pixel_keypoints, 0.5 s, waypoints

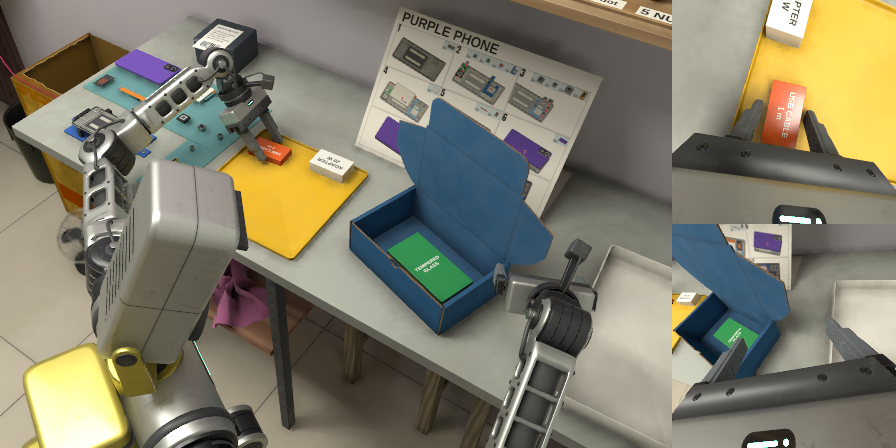R 313 83 1025, 17 -21 96, 98 15 -13, 110. L -147 -170 1448, 46 76 46, -47 65 -60, 58. Base. Camera 973, 1 -68 -73

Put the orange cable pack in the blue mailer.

R712616499658568499743589500 L403313500424397501440369499 B500500500
